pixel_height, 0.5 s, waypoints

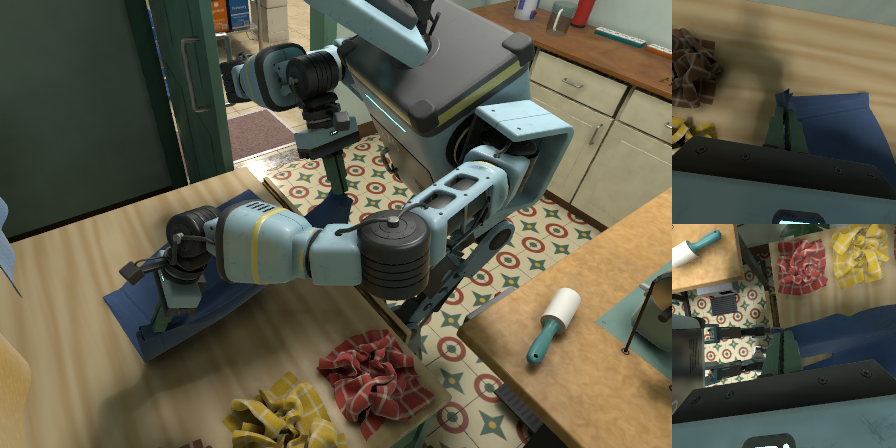R 29 513 665, 27 91 -33, -78 1 -62, 3. L -283 663 452, -42 88 -21, -45 0 89, 5. Base. Camera 974, 3 68 74, 100 -4 0

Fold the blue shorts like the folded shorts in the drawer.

R339186462500500500497 L158321312500500500495 B500500500
